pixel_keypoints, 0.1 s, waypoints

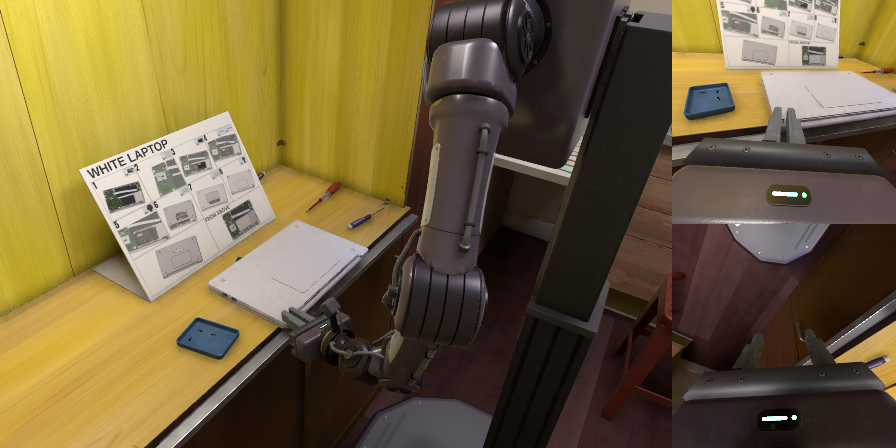R 273 16 1278, -8 74 67, -98 6 -18, 60. L -89 180 1022, -65 -25 72, 75 -33 57, 7. Base. Camera 1501, 5 -84 -54

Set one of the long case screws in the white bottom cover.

R620452499 L492674503460631504447642501 B500500500
